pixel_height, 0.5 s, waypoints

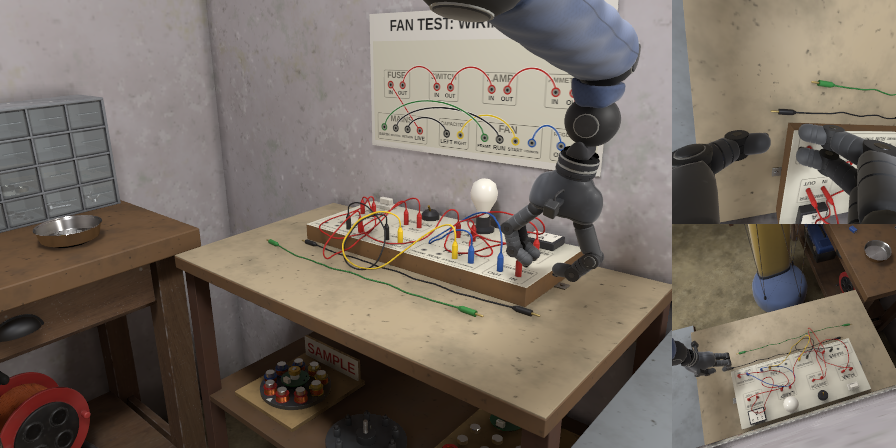R 336 404 923, -14 97 20, -73 -24 64, 30, tips 0 -27 159, 15 26 160, -15 26 160. Base. Camera 496, -1 32 95, 100 4 0

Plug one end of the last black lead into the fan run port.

R541284054477482479499t500501500i500500500m500500500 B500500500
